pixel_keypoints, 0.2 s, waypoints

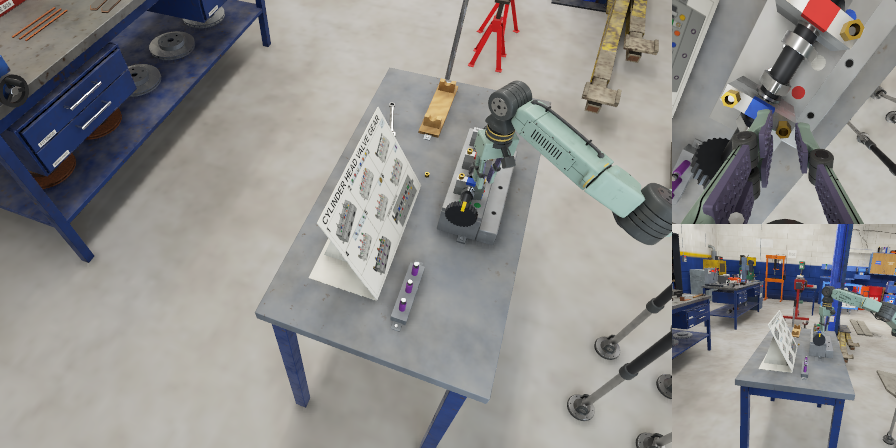R 385 -120 1237, 2 60 80, 98 -15 9, 21. Base. Camera 1107, -3 -60 -80

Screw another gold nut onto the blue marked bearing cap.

R658377501642434496652424505 B500500500
